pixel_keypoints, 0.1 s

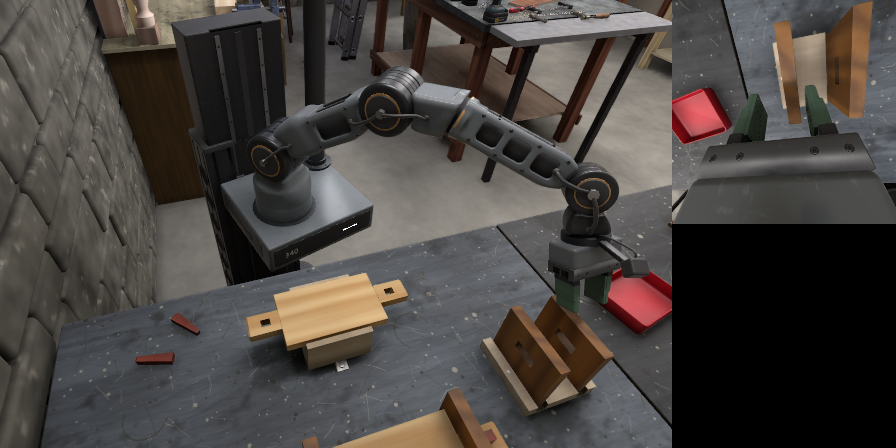R 412 123 688, 12 95 29, -95 20 -25, 49. Base. Camera 715, 3 -73 -69

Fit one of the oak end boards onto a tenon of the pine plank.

R746510502758603502727618501 B500500500
